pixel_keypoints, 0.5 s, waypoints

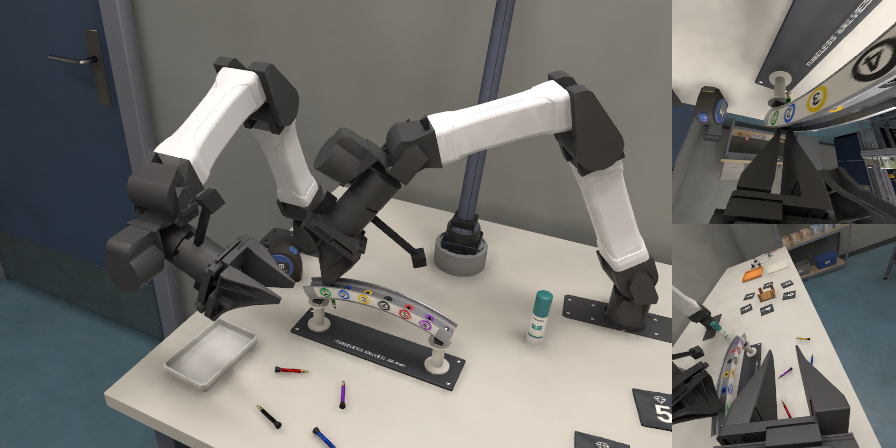R -71 81 734, 83 54 -15, -48 52 -71, 30. L -10 87 916, -60 68 41, -13 42 -90, 8. Camera 651, 0 -86 -51

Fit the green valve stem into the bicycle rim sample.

R369517500 L541481485491570478494550493
